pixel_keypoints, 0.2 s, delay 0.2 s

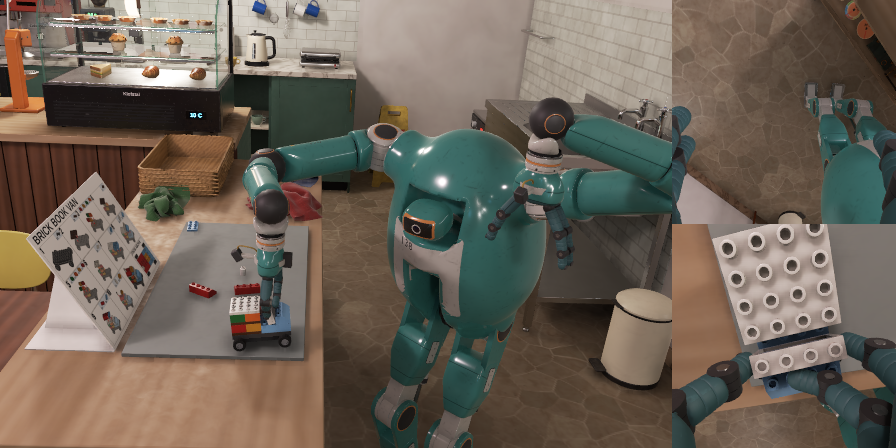R -145 178 1364, -6 91 42, 8 -41 91, 38, tips 0 -28 144, 12 46 147, -12 10 140. L 349 40 1144, -5 92 39, -72 -31 62, 126, tips 0 75 145, 12 -74 147, -12 -74 147. Base. Camera 807, 5 -92 -39

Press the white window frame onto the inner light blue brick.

R432552502429633507432617498t500521493i500465494m500502502 L701438500654512500727551500 B500500500
